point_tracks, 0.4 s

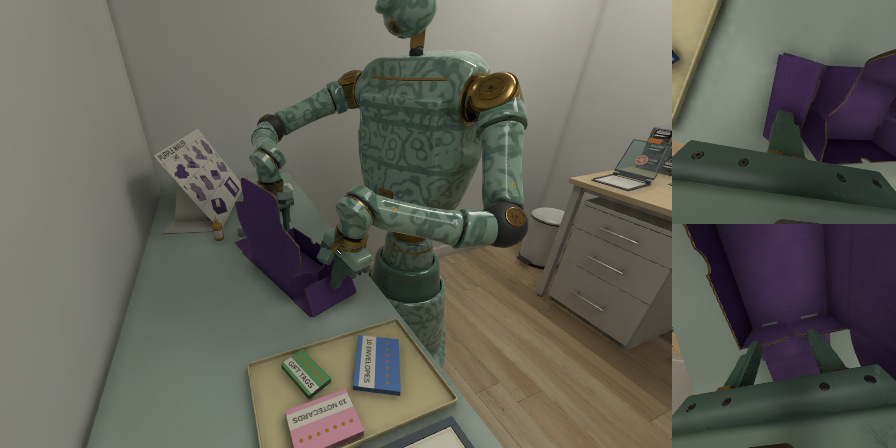R -173 20 906, 1 89 46, -76 31 -58, 62. L 0 135 731, -22 79 57, -63 -56 54, 0. Base. Camera 1314, -1 -89 -46
0: (270.3, 190.9, 0.851)
1: (286.8, 225.5, 0.930)
2: (261.9, 234.7, 0.883)
10: (347.5, 242.2, 0.662)
11: (332.4, 278.6, 0.736)
12: (337.8, 284.3, 0.725)
base: (0.000, 0.000, 0.000)

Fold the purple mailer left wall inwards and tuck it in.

0: (270.8, 193.4, 0.856)
1: (287.0, 227.6, 0.935)
2: (262.3, 236.8, 0.887)
10: (346.0, 248.8, 0.675)
11: (336.2, 289.2, 0.739)
12: (341.8, 294.2, 0.726)
